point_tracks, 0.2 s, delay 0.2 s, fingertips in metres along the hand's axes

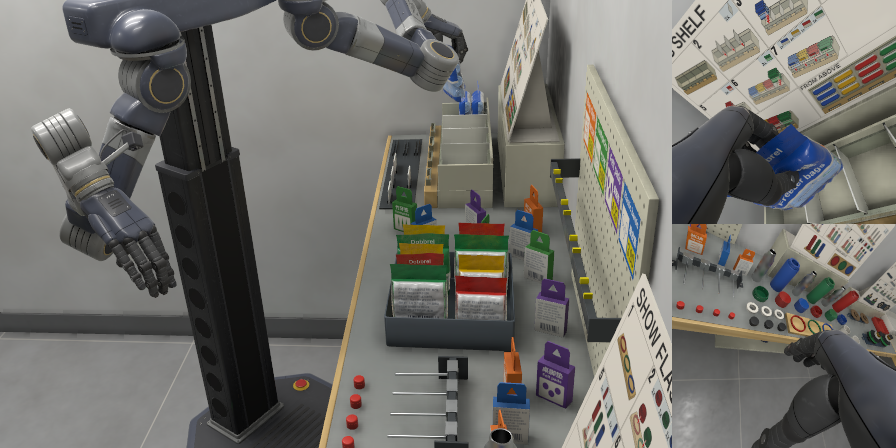R -298 73 1174, 8 88 47, 76 25 -60, 96, tips 15 -12 123, 21 106 124, 4 106 125, -13 107 122, -28 104 102. L 303 -421 1988, 21 85 48, -98 19 8, 8, tips 16 -36 124, 21 -59 125, 4 -59 125, -13 -56 122, -27 -56 109. Base. Camera 1708, -9 -87 -48
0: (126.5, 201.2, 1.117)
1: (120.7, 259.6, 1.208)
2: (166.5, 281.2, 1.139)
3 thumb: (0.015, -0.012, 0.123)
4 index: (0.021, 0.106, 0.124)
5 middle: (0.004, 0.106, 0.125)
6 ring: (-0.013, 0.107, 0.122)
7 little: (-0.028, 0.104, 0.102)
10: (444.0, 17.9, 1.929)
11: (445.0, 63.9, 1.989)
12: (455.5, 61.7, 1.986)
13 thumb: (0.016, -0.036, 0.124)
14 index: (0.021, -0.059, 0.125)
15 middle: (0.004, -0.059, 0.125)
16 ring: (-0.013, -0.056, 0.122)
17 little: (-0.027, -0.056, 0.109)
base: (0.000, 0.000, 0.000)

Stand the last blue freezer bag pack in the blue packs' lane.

0: (126.7, 200.9, 1.117)
1: (120.8, 259.4, 1.209)
2: (166.5, 281.0, 1.139)
10: (438.1, 13.9, 2.021)
11: (441.8, 57.6, 2.079)
12: (449.1, 56.3, 2.074)
13 thumb: (0.016, -0.046, 0.121)
14 index: (0.020, -0.053, 0.123)
15 middle: (0.004, -0.058, 0.124)
16 ring: (-0.013, -0.054, 0.121)
17 little: (-0.027, -0.057, 0.109)
